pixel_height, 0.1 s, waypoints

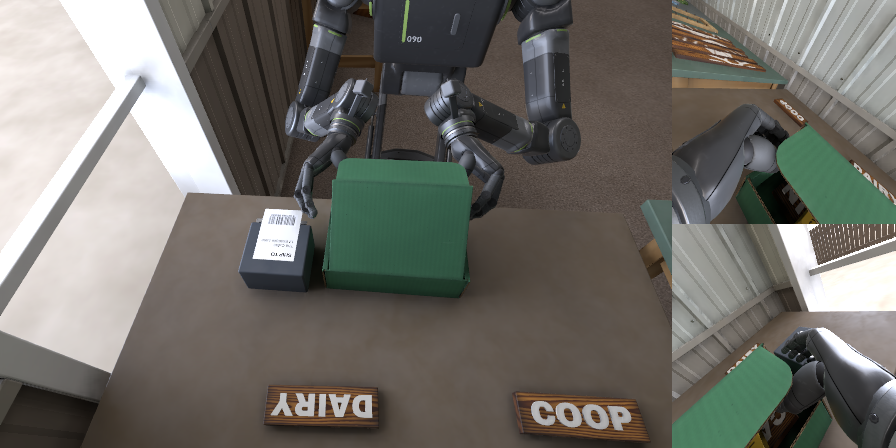R -28 527 401, 26 44 -86, -94 -9 -32, 69, tips 15 5 124, 21 89 126, 4 89 125, -12 89 122, -27 90 109. L 204 523 377, -41 43 -80, -87 9 49, 0, tips 15 -39 124, 21 -55 126, 4 -53 125, -12 -56 121, -28 -51 109. Base. Camera 649, -4 83 56, 100 5 0

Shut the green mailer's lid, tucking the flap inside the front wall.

R333204122501501499501t500500500i500500500m500500500r500501500l500501500 L464210122502501499500t499489496i499511496m500500500r500500500l500500500 B501500500
